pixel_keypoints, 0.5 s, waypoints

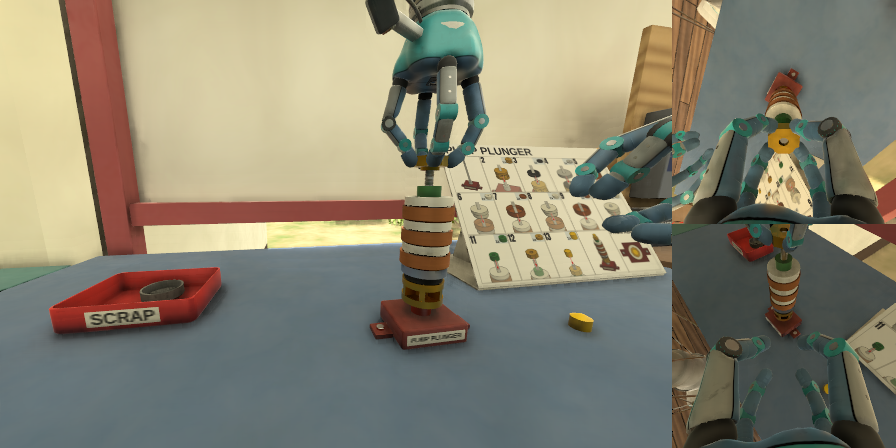R 237 -16 196, -66 58 47, 75 45 49, 44, tips 0 -28 123, 28 0 123, 0 28 123, -29 0 123. L 102 -74 256, -1 98 18, -99 -2 10, 27, tips 0 18 122, 18 0 122, 0 -23 122, -22 0 122. Base. Head 8 10. Camera 179, 0 -99 -17

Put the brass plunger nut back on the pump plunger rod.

R922284500771438494784498505t500500500i500500500m500501500r500500500 L599240511576419535605419484t500482490i472503482m503529482r530503481
